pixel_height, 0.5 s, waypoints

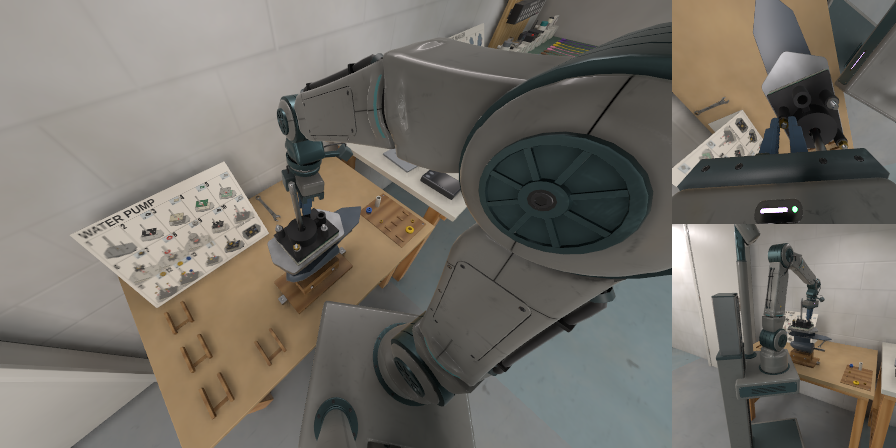R -76 427 352, -10 99 -5, 41 0 -91, 12. Base. Head 9 55. Camera 739, 0 82 58, 100 0 0

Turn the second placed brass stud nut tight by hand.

R304206312500429500515 B500500500
